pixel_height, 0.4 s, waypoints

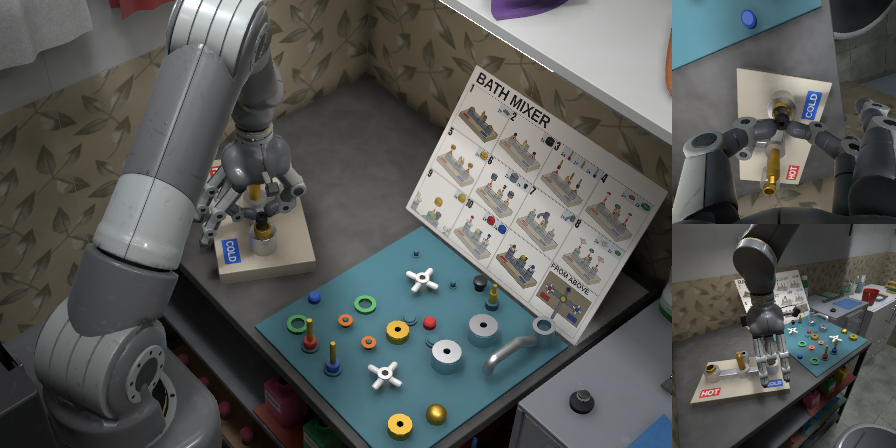R -129 1235 1264, -1 100 -1, -96 -1 -29, 12, tips 0 -21 158, 30 100 174, 0 14 160, -30 100 173. Base. Camera 1343, 0 71 71, 100 0 0

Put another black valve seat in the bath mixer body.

R259217101500500500488t500503498i500500500m500495498r500501500 B500500500
